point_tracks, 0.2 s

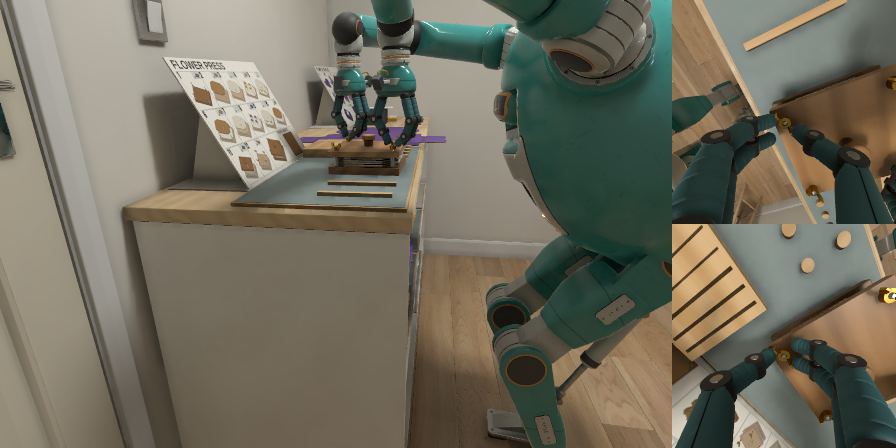R 36 -235 1027, 4 94 35, 73 21 -66, 17, tips 0 -17 146, 12 16 146, -12 17 147. L 127 -186 878, 4 94 34, -78 -18 60, 17, tips 0 18 145, 12 -16 146, -12 -16 146. Base. Camera 1016, -4 -94 -34
0: (347.8, 79.9, 0.985)
1: (343.8, 129.7, 1.039)
2: (354.7, 130.6, 1.015)
3: (0.000, -0.017, 0.146)
4: (0.012, 0.016, 0.146)
5: (-0.012, 0.017, 0.147)
10: (394.0, 78.3, 0.838)
11: (386.4, 136.7, 0.889)
12: (401.1, 137.6, 0.867)
13: (0.000, 0.018, 0.145)
14: (0.012, -0.016, 0.146)
15: (-0.012, -0.016, 0.146)
base: (0.000, 0.000, 0.000)

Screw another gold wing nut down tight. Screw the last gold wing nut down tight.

0: (348.5, 80.0, 0.983)
1: (347.6, 129.6, 1.041)
2: (352.3, 131.2, 1.008)
3: (0.000, -0.017, 0.145)
5: (-0.012, 0.016, 0.147)
10: (395.1, 78.4, 0.835)
11: (390.6, 136.4, 0.892)
12: (398.9, 138.4, 0.860)
13: (0.000, 0.017, 0.146)
14: (0.012, -0.016, 0.147)
15: (-0.012, -0.015, 0.146)
